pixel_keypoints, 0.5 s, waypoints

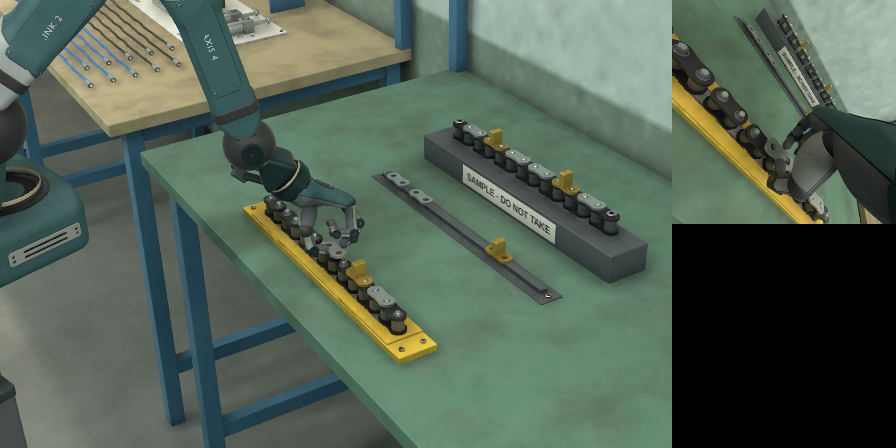R 0 45 1706, 15 94 31, 88 -28 40, 10, tips 17 29 107, 18 63 108, 6 44 67. Base. Camera 950, -5 -86 -50

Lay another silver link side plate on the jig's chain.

R491437501496550502510543501t500501499i501495498 B500500500
